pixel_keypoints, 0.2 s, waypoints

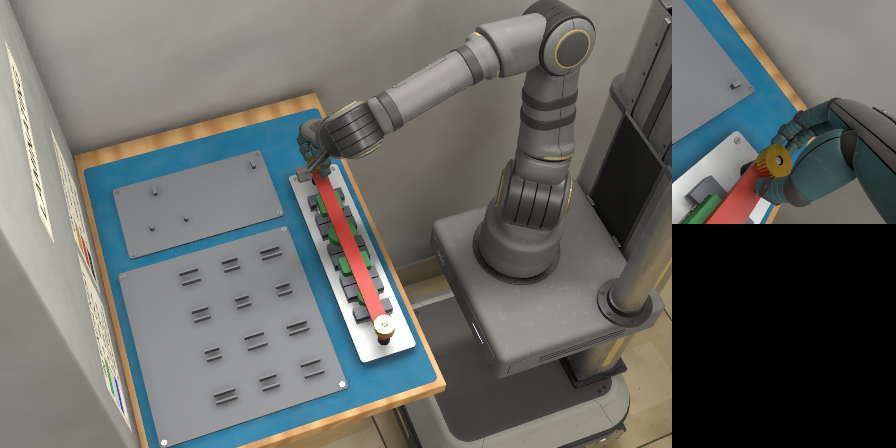R -30 -96 1383, 2 55 83, -44 -74 50, 31, tips 12 17 105, 20 60 105, 5 60 105. Base. Camera 1980, 0 -55 -83

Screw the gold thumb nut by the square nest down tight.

R478331499493414504467398494t500501500i500501500m500500500 B500500500
